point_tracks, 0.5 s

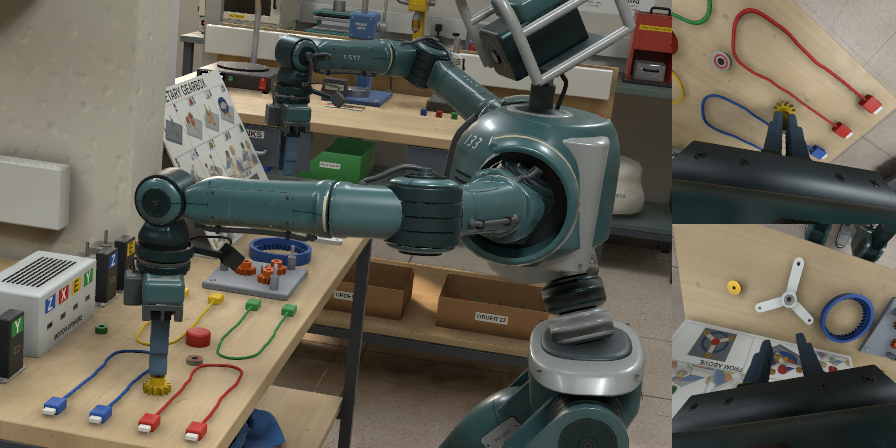R -91 -106 2063, -10 96 26, 27 28 -92, 34. L -217 169 1366, -9 96 25, 17 26 -95, 7. Base. Camera 574, 9 -96 -26
0: (291.1, 101.1, 2.031)
1: (282.0, 162.2, 2.087)
2: (288.8, 168.9, 2.038)
10: (162.2, 267.6, 1.336)
11: (157.4, 365.7, 1.353)
12: (156.9, 357.4, 1.378)
base: (0.000, 0.000, 0.000)

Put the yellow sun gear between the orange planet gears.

0: (291.1, 101.1, 2.032)
1: (282.0, 162.2, 2.087)
2: (288.8, 168.9, 2.038)
10: (166.2, 220.8, 1.326)
11: (161.1, 319.2, 1.347)
12: (160.8, 313.6, 1.366)
